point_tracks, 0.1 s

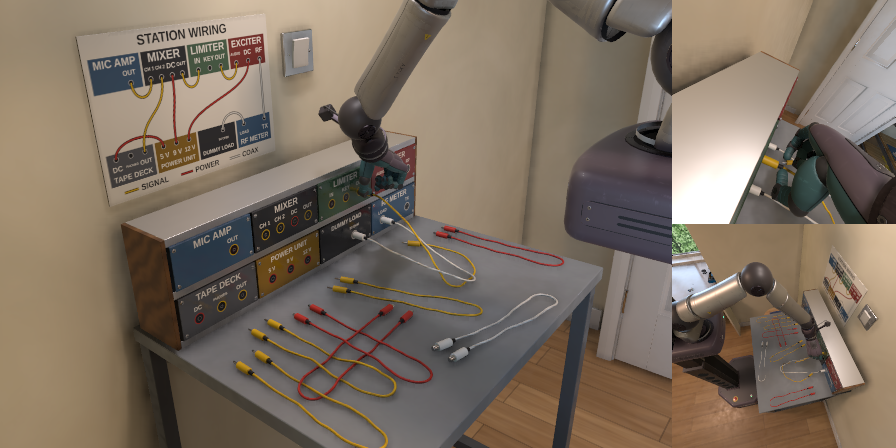R 77 -61 1257, -15 82 56, 68 -32 66, 6, tips 17 32 106, 18 62 108, 7 43 74, -10 40 66, -21 39 59. Base. Camera 594, -3 -91 -41
0: (383.3, 142.2, 1.190)
1: (368.0, 195.5, 1.248)
2: (375.9, 191.8, 1.265)
3: (0.017, 0.032, 0.106)
4: (0.018, 0.062, 0.108)
5: (0.007, 0.043, 0.074)
6: (-0.010, 0.040, 0.066)
7: (-0.021, 0.039, 0.059)
base: (0.000, 0.000, 0.000)

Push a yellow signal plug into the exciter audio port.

0: (402.4, 134.2, 1.175)
1: (384.9, 188.1, 1.234)
2: (392.2, 184.4, 1.251)
3: (0.017, 0.031, 0.106)
6: (-0.010, 0.041, 0.065)
